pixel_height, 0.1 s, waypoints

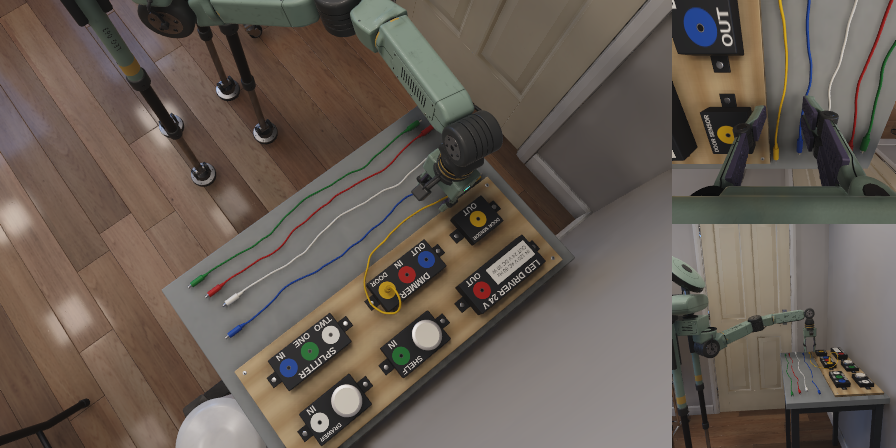R 199 942 320, -3 100 -2, -61 0 80, 46. Base. Camera 1011, 0 96 26, 100 0 0

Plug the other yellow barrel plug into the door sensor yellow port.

R434195053503500497500 B500500500
